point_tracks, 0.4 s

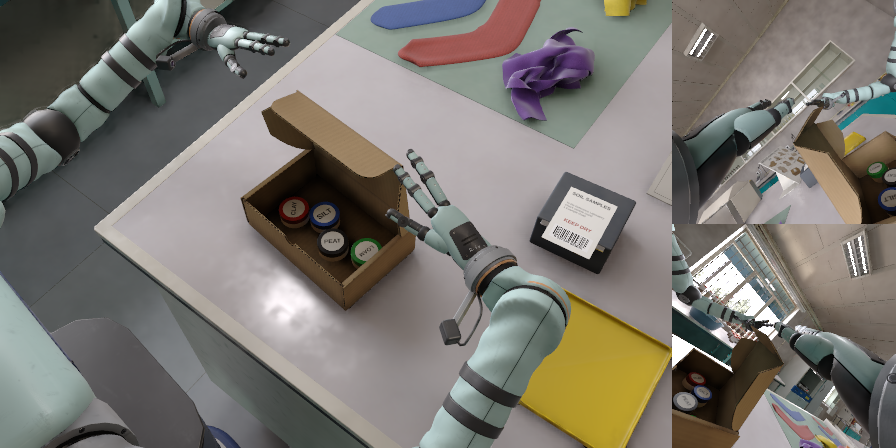R 111 -2 859, -35 -12 93, -33 -91 -24, 40, tips 58 74 73, 28 121 81, 5 132 81. L -110 -225 1017, 65 74 20, -48 19 86, 42, tips 58 -73 73, 29 -123 78, 5 -132 82. Base. Camera 924, -6 -57 -82
0: (468.6, 233.5, 0.748)
1: (426.3, 241.8, 0.867)
2: (412.7, 200.2, 0.852)
3: (0.058, 0.074, 0.073)
4: (0.028, 0.121, 0.081)
5: (0.005, 0.132, 0.081)
10: (212.0, 16.9, 0.992)
11: (257.1, 85.9, 1.043)
12: (272.6, 71.0, 0.990)
13: (0.058, -0.073, 0.073)
14: (0.029, -0.123, 0.078)
15: (0.005, -0.132, 0.082)
base: (0.000, 0.000, 0.000)

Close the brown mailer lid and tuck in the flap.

0: (479.0, 205.7, 0.766)
1: (429.6, 214.8, 0.883)
2: (415.7, 174.4, 0.864)
3: (0.058, 0.073, 0.073)
4: (0.029, 0.122, 0.078)
10: (212.8, 18.7, 0.994)
11: (258.2, 87.2, 1.045)
12: (273.6, 72.2, 0.992)
